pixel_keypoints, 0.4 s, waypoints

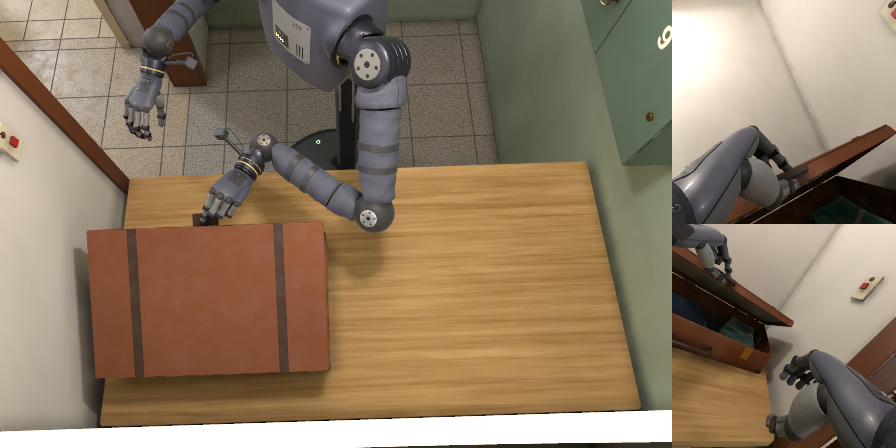R -481 -252 1377, -7 71 70, -31 65 -69, 50, tips 15 14 124, 21 79 125, 4 79 125, -13 80 121, -28 82 109. L -303 -13 1207, -54 80 27, 12 -24 96, 4, tips 16 -29 125, 17 -49 124, 7 -45 63, -10 -43 55, -22 -42 51. Base. Camera 1402, -2 -35 -94

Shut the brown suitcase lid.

R311297500327346502311369498t500500500i500500500m500500500l500500500 L397425527375487522373489528t504463484i505524487m500500500r500500500l500500500 B500500500
